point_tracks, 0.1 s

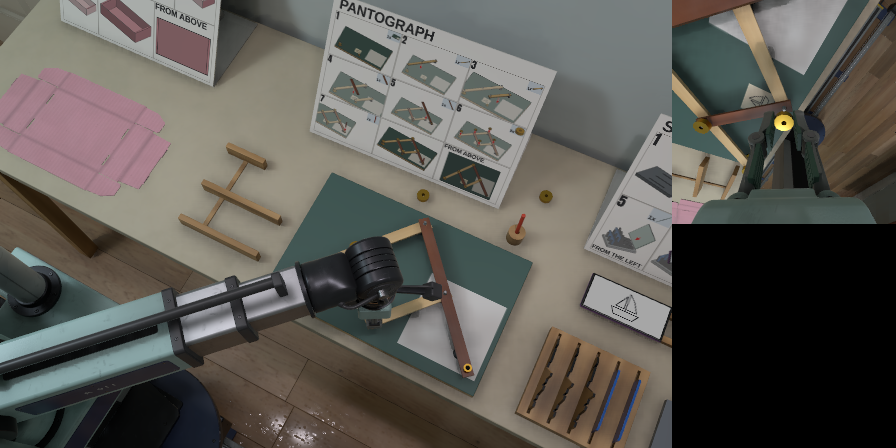R 64 153 1176, 5 40 92, 3 92 -40, 23. Base. Camera 1239, -5 -40 -92
0: (372.3, 290.3, 1.066)
1: (371.6, 299.7, 1.185)
2: (372.9, 324.0, 1.167)
base: (0.000, 0.000, 0.000)

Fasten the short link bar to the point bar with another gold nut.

0: (372.1, 290.8, 1.069)
1: (371.8, 306.5, 1.183)
2: (372.4, 318.0, 1.175)
